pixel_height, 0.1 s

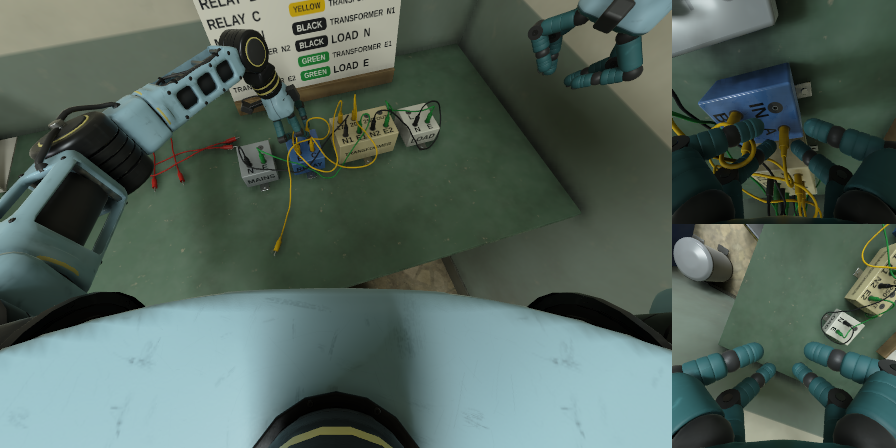R 333 269 347, 0 100 0, -73 0 68, 33, tips 19 -24 109, 19 24 109, -19 17 131, -19 -17 131. L -95 520 476, 34 94 1, -3 0 100, 32, tips 19 24 109, 19 -24 109, -19 -17 131, -19 17 131. Base. Head 0 68. Camera 593, 0 93 38, 100 0 0

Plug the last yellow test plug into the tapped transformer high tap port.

R543083320500497500500i500500500m500500500r500500500 L297125091500496500499t500500500i500500500m500501500r500499500 B500500500 E500500
